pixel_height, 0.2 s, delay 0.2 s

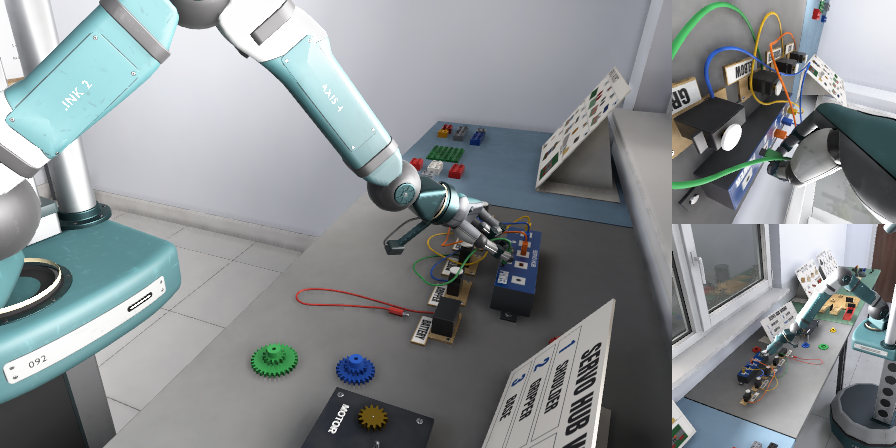R 279 374 677, 76 56 -33, 39 0 92, 2, tips 15 35 124, 16 59 126, 7 45 63. Base. Camera 452, 0 44 90, 100 -1 0

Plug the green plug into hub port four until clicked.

R522246078501501502498t500507498i501492498m500499501 B500500500
